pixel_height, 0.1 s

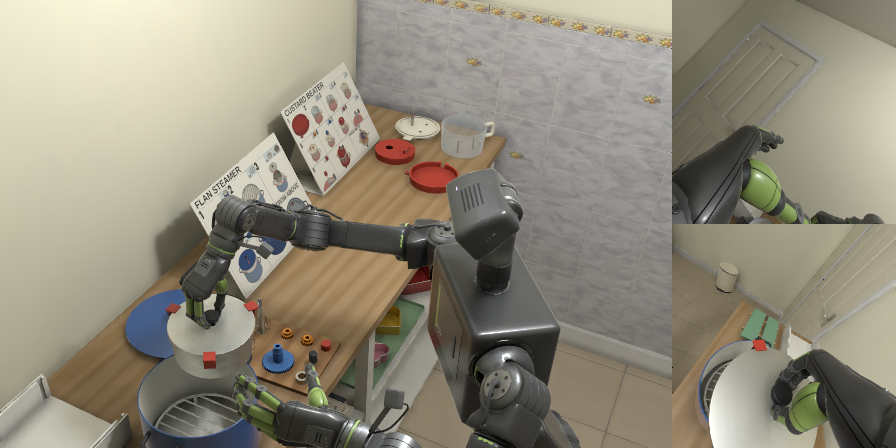R -247 1102 1214, 1 100 1, -66 1 -75, 16, tips 14 28 124, 24 63 125, 5 55 125, -10 43 56, -22 42 51. L -82 900 858, -47 1 88, 86 24 46, 96, tips 15 12 123, 21 -106 124, 4 -106 125, -13 -107 122, -28 -104 102. Base. Camera 1400, 1 58 81, 100 -1 0

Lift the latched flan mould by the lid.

R209316301500500500485t502520494i498487496m501493497r500500500l501499500 L276377500500500500500i500500500m500500500 B500500500
